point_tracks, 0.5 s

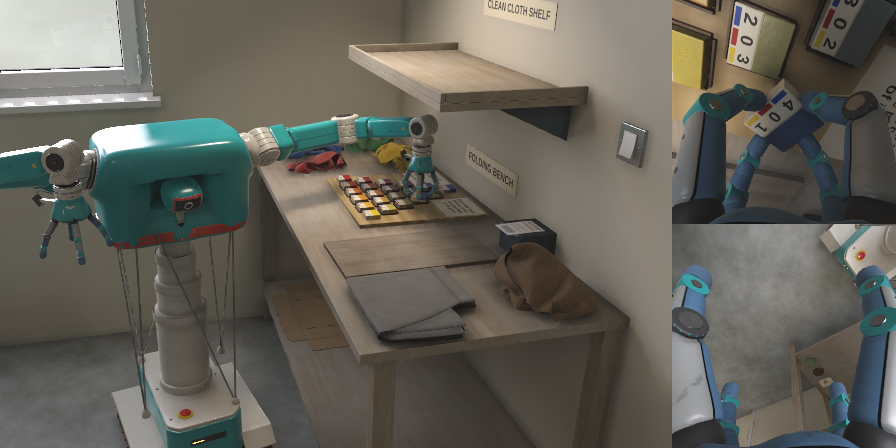R -591 54 1612, 0 92 38, 90 -17 41, 126, tips 0 -73 123, 72 0 123, 0 72 123, -72 0 123. L 263 -96 2222, -1 93 37, 21 -36 91, 41, tips 0 27 123, 27 0 123, 0 -27 123, -27 0 123. Base. Camera 1623, 1 -93 -38
0: (68.4, 197.4, 1.566)
1: (41.9, 252.8, 1.582)
2: (108.9, 241.0, 1.642)
3: (0.000, -0.073, 0.123)
4: (0.072, 0.000, 0.123)
5: (0.000, 0.072, 0.123)
6: (-0.072, 0.000, 0.123)
10: (420.7, 155.5, 2.178)
11: (419.7, 189.3, 2.250)
12: (417.8, 195.5, 2.194)
13: (0.000, 0.027, 0.123)
14: (0.027, 0.000, 0.123)
15: (0.000, -0.027, 0.123)
16: (-0.027, 0.000, 0.123)
base: (0.000, 0.000, 0.000)

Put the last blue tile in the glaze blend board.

0: (68.3, 197.5, 1.566)
1: (41.8, 252.9, 1.582)
2: (108.8, 241.1, 1.642)
10: (432.6, 146.7, 2.275)
11: (428.7, 180.0, 2.340)
12: (432.6, 184.4, 2.298)
13: (0.000, 0.017, 0.119)
14: (0.012, 0.000, 0.118)
15: (0.000, -0.013, 0.118)
16: (-0.013, 0.000, 0.117)
